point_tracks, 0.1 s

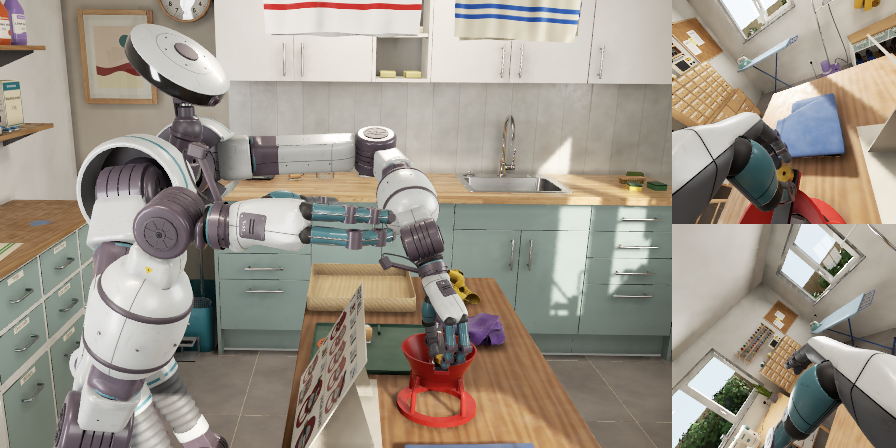R 24 -15 906, 87 -7 50, 50 20 -84, 119, tips 21 -14 152, 30 130 154, 6 130 155. L 227 279 1405, -2 97 26, -50 -23 83, 30, tips 22 -32 153, 33 -83 155, 9 -83 154. Base. Camera 1612, 1 -97 -26
0: (273.4, 217.7, 0.847)
1: (327.8, 203.6, 0.965)
2: (380.5, 222.4, 0.848)
3: (0.021, -0.014, 0.152)
4: (0.030, 0.130, 0.154)
5: (0.006, 0.130, 0.155)
10: (444.3, 300.8, 1.374)
11: (433.6, 348.5, 1.426)
12: (448.6, 357.8, 1.384)
13: (0.022, -0.032, 0.153)
14: (0.033, -0.083, 0.155)
15: (0.009, -0.083, 0.154)
base: (0.000, 0.000, 0.000)

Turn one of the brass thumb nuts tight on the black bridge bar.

0: (273.6, 217.6, 0.847)
1: (328.0, 203.5, 0.965)
2: (380.6, 222.3, 0.848)
10: (445.0, 300.3, 1.374)
11: (431.8, 349.0, 1.421)
12: (451.6, 356.3, 1.388)
